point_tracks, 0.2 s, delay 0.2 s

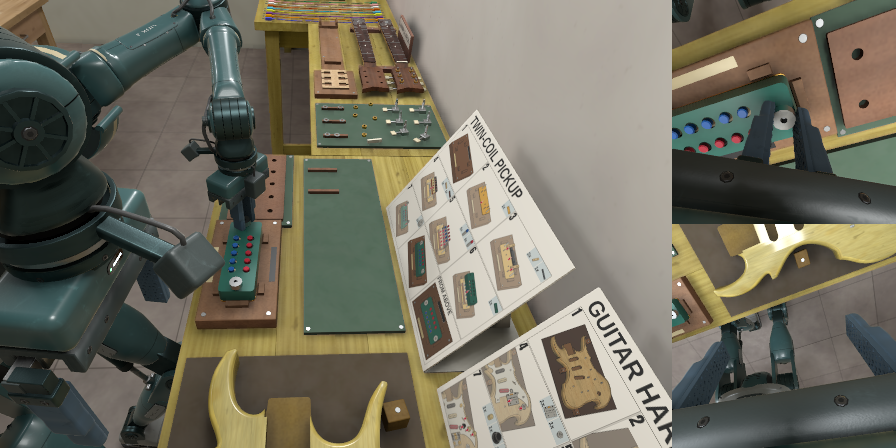R -163 98 334, -5 73 68, -7 68 -73, 110. L -172 -9 807, -5 73 68, 48 -58 66, 19. Base. Camera 1471, 5 -73 -68
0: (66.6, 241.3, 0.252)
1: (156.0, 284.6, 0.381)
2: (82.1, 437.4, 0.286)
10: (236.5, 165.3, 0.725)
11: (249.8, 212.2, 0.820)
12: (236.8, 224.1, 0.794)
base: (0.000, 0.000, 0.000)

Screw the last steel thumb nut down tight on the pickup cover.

0: (67.2, 242.1, 0.252)
1: (156.4, 285.1, 0.381)
2: (82.6, 438.2, 0.286)
10: (237.0, 165.5, 0.725)
11: (252.9, 217.7, 0.809)
12: (234.7, 218.7, 0.804)
